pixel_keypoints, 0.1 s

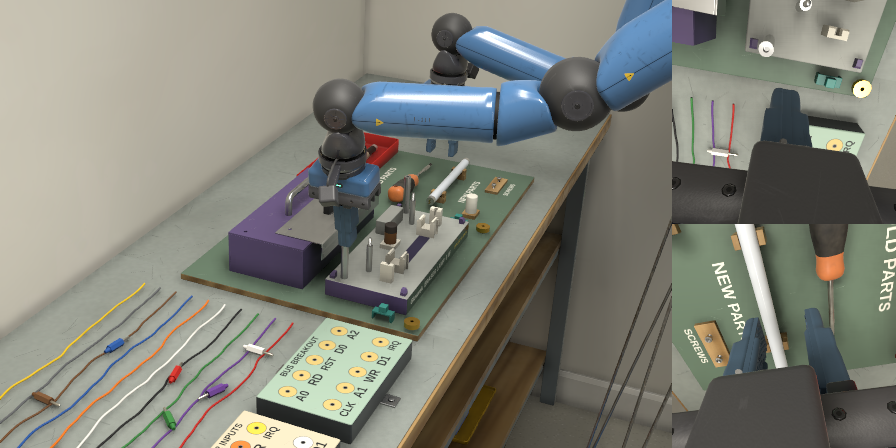R 204 -149 2030, -4 89 46, -91 -22 36, 34. L 17 17 1593, 5 81 59, 91 20 -37, 0. Base. Camera 873, 2 -89 -45

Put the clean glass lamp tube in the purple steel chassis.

R617297496626390495599382496 L507416500 B500500500
